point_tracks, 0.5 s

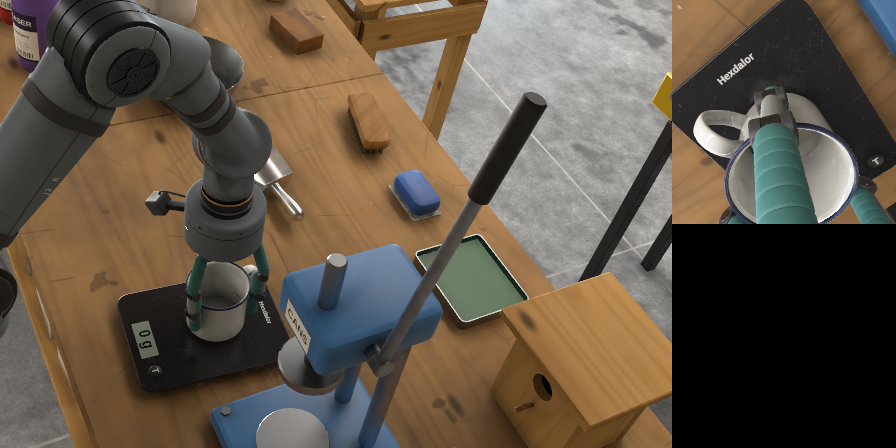R -164 106 1239, -15 68 72, 45 69 -56, 83. Camera 1055, 16 -68 -72
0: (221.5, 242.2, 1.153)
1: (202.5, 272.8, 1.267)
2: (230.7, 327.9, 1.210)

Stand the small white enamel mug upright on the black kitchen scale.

0: (221.3, 244.8, 1.157)
1: (203.4, 277.2, 1.270)
2: (229.3, 327.7, 1.217)
